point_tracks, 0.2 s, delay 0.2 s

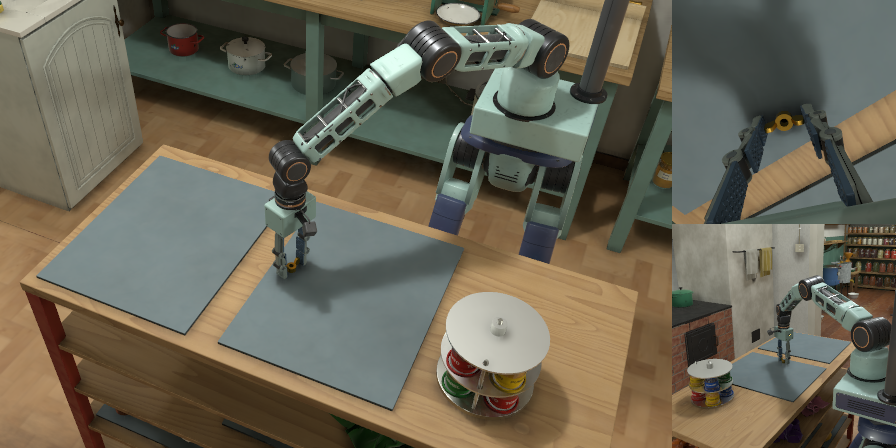R -98 85 1622, -3 74 68, -69 48 -55, 46. Base. Camera 1999, 3 -73 -68
0: (289.8, 221.3, 1.541)
1: (301.3, 253.7, 1.640)
2: (279.6, 268.8, 1.604)
base: (0.000, 0.000, 0.000)

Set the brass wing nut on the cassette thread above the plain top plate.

0: (289.7, 212.1, 1.523)
1: (298.6, 247.3, 1.618)
2: (282.2, 258.6, 1.591)
